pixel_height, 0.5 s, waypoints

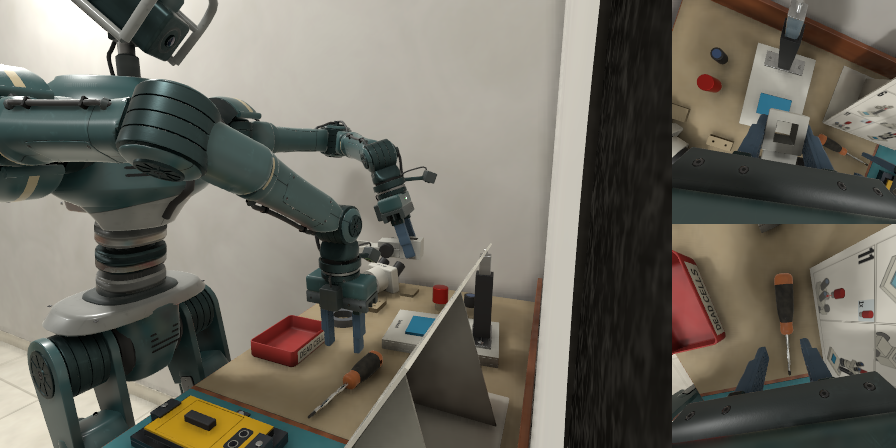R 8 324 645, 3 100 7, 88 1 -48, 45. L 157 212 836, 32 94 -12, -34 -1 -94, 44. Base. Camera 418, 0 18 98, 100 2 0

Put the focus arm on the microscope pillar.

R343340094 L452218272501503500490
